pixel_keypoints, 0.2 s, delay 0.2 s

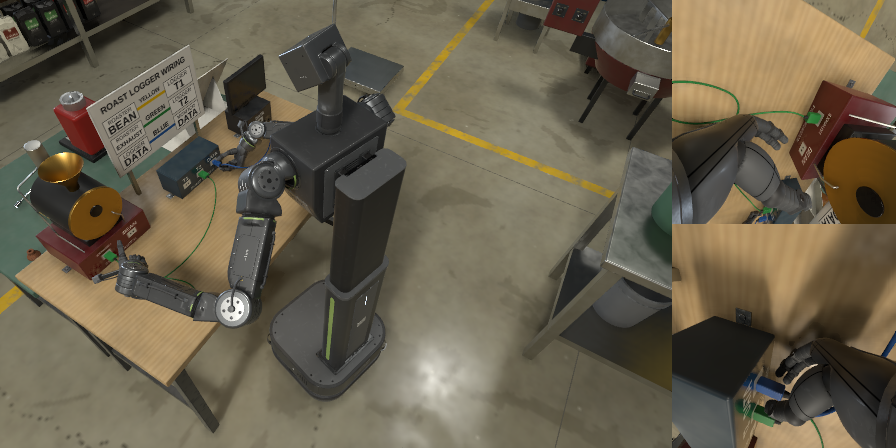R -447 -235 1677, -87 40 -28, 2 59 80, 28, tips 13 19 104, 20 60 105, 5 60 105, -9 34 52, -18 33 46. L -617 81 1266, -48 -70 53, 5 -62 -78, 64, tips 13 -1 104, 20 -77 105, 5 -78 105, -8 -34 55, -18 -33 50. Base. Camera 2096, 5 -62 -79

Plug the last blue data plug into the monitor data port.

R415392501384399498388415503t500500500i500500500m500500500r500500503l500500503 L299588500284527497294553503t500500500i500500500m500500500r500500499l500500499 B500500500
